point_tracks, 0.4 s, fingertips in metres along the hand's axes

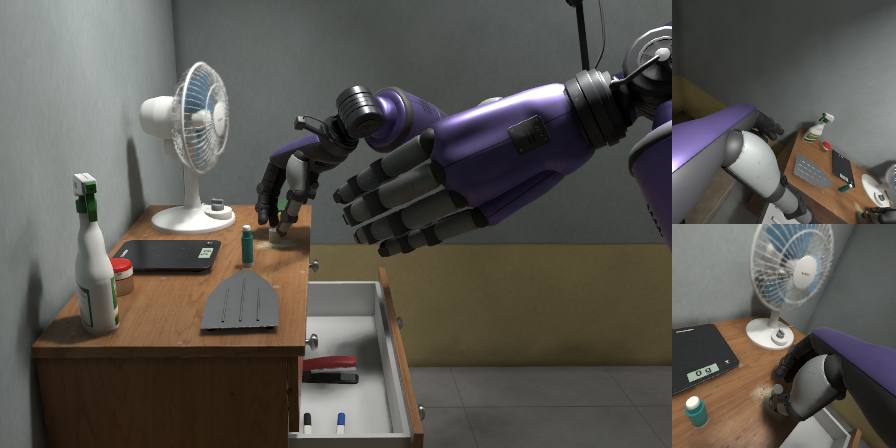R -140 -8 1563, -30 94 18, -52 -32 79, 42, tips 26 48 218, 41 116 220, 11 116 219, -17 70 115, -37 69 104. L 99 -65 916, -45 23 86, 79 -34 50, 168, tips 26 18 216, 37 -182 218, 7 -183 219, -22 -184 213, -49 -181 180. Camera 858, 1 -95 -32
0: (290.0, 170.6, 1.541)
1: (281.2, 223.7, 1.538)
2: (269.3, 215.3, 1.587)
3 thumb: (0.026, 0.048, 0.218)
4 index: (0.041, 0.116, 0.220)
5 middle: (0.011, 0.116, 0.219)
6 ring: (-0.017, 0.070, 0.115)
7 little: (-0.037, 0.069, 0.104)
10: (460.8, 146.5, 0.812)
11: (455.6, 155.7, 0.963)
12: (353.9, 197.7, 0.869)
13 thumb: (0.026, 0.018, 0.216)
14 index: (0.037, -0.182, 0.218)
15 middle: (0.007, -0.183, 0.219)
16 ring: (-0.022, -0.184, 0.213)
17 little: (-0.049, -0.181, 0.180)

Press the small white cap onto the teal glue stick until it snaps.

0: (289.8, 179.7, 1.548)
1: (280.8, 232.4, 1.546)
2: (269.0, 223.7, 1.595)
5 middle: (0.011, 0.116, 0.220)
6 ring: (-0.017, 0.070, 0.116)
7 little: (-0.038, 0.069, 0.103)
10: (461.3, 146.1, 0.812)
11: (456.0, 155.4, 0.963)
12: (354.2, 197.3, 0.868)
